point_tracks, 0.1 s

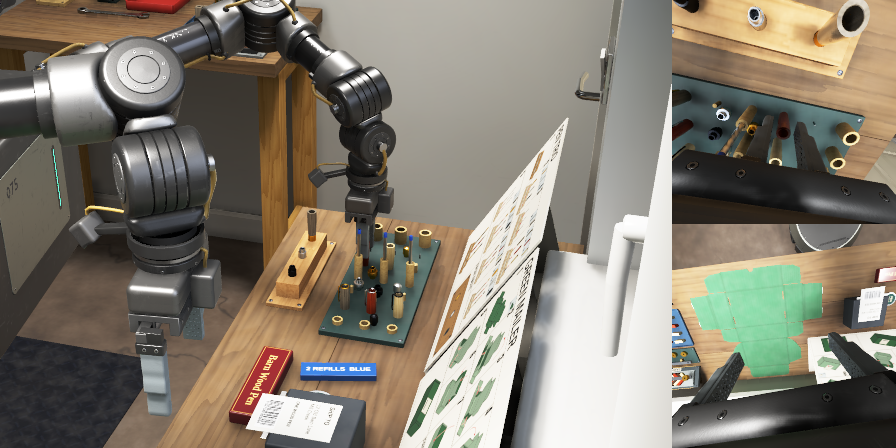R -153 135 1044, 0 87 50, 14 -49 86, 110. L 51 37 1882, 0 87 50, 26 -48 84, 28. Base. Camera 1022, 1 -87 -50
0: (167.3, 256.5, 0.984)
1: (157.2, 405.1, 0.988)
2: (193.6, 323.8, 1.100)
10: (365.5, 183.5, 1.823)
11: (367.6, 237.7, 1.903)
12: (361.0, 251.4, 1.862)
base: (0.000, 0.000, 0.000)

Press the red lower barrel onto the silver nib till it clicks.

0: (167.0, 256.6, 0.984)
1: (157.0, 405.2, 0.988)
2: (193.4, 323.8, 1.099)
10: (365.5, 185.7, 1.825)
11: (367.6, 239.7, 1.905)
12: (361.0, 253.5, 1.864)
